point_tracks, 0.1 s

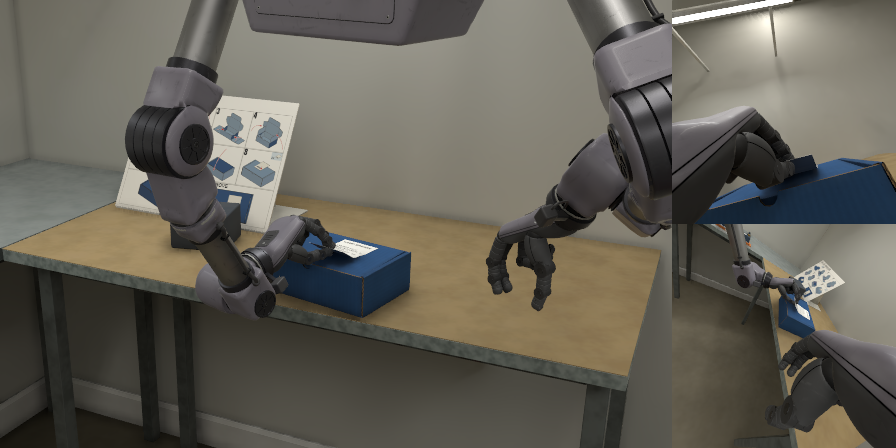R 253 94 1166, -1 95 32, -54 -27 79, 52, tips 15 14 124, 24 81 125, 5 80 126, -11 40 66, -27 38 59. L -16 40 1495, 71 22 67, -13 97 -18, 0, tips 15 -40 124, 21 -50 125, 5 -54 125, -12 -43 56, -28 -41 51. Base. Camera 1415, 1 -95 -32
0: (525.6, 208.1, 1.128)
1: (537.7, 300.1, 1.138)
2: (500.4, 282.7, 1.195)
3: (0.015, 0.014, 0.124)
4: (0.024, 0.081, 0.125)
5: (0.005, 0.080, 0.126)
6: (-0.011, 0.040, 0.066)
7: (-0.027, 0.038, 0.059)
10: (274.0, 231.4, 1.416)
11: (325.0, 251.4, 1.494)
12: (326.6, 240.3, 1.497)
13: (0.015, -0.040, 0.124)
14: (0.021, -0.050, 0.125)
15: (0.005, -0.054, 0.125)
16: (-0.012, -0.043, 0.056)
17: (-0.028, -0.041, 0.051)
base: (0.000, 0.000, 0.000)

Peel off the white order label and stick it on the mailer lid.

4: (0.023, 0.081, 0.125)
10: (274.1, 232.5, 1.416)
11: (325.1, 252.6, 1.494)
12: (326.6, 241.5, 1.497)
13: (0.016, -0.047, 0.121)
14: (0.020, -0.042, 0.122)
15: (0.005, -0.052, 0.124)
17: (-0.027, -0.040, 0.051)
